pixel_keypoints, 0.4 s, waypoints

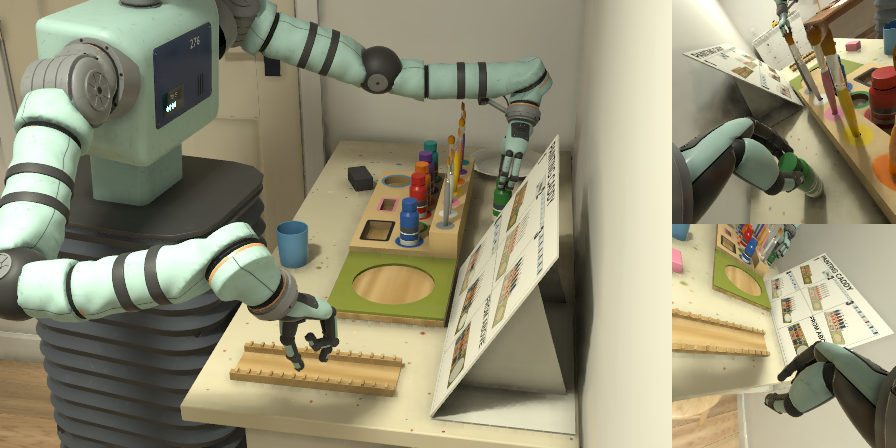R -32 172 1153, 4 90 44, 87 -25 44, 12, tips 13 22 104, 13 56 106, 5 36 62. L 318 -82 1707, -19 88 44, 4 -44 90, 23, tips 13 -20 104, 18 -55 106, 4 -56 105. Base. Camera 780, -3 -90 -44

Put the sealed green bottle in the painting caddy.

R470577500466703501484693499t500500500i500500500m500500500 L683328494664413489666421498t501490498i500503499m500503499 B500500500
